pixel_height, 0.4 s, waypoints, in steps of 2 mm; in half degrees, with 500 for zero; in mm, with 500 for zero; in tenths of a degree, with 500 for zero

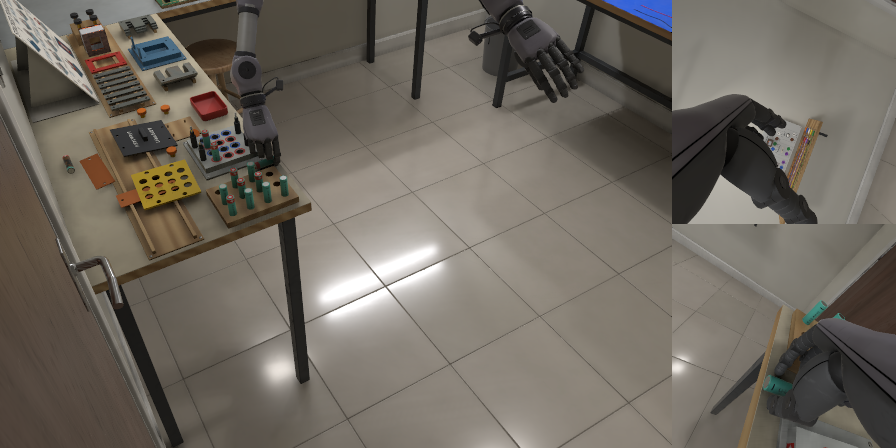R -189 961 1271, 2 100 -2, 33 -3 -94, 14, tips 15 26 124, 22 66 125, 5 44 74, -11 40 66, -27 37 60. L 403 640 1053, 53 78 -34, 3 39 92, 96, tips 15 12 123, 26 -105 124, 5 -106 125, -16 -106 122, -40 -102 103. Base. Camera 1778, -1 69 73, 100 2 0

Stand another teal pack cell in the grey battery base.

R270157408500500500495t500505500i500496500m500500500r500500500l500500500 L548088569 B500500500
